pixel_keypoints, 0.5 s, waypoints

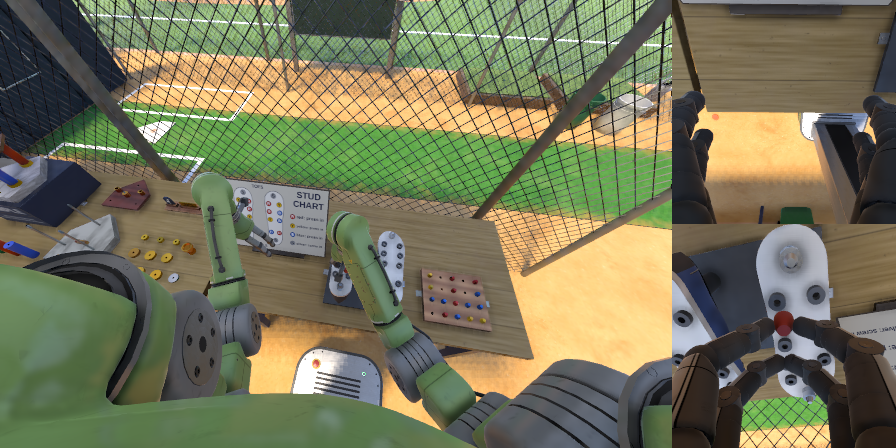R 40 127 722, 5 45 89, -95 -26 18, 13, tips 18 -14 147, 18 15 147, -18 6 146, -18 -6 146. L -281 67 716, 0 57 82, 98 15 -10, 126, tips 18 74 147, 18 -74 147, -18 -74 147, -18 74 147. Base. Camera 914, 0 -57 -82

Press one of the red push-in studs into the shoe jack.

R498540548503559543497557539t500504499i500493498m500495498r500505498 L398498500433535500390525500 B500500500
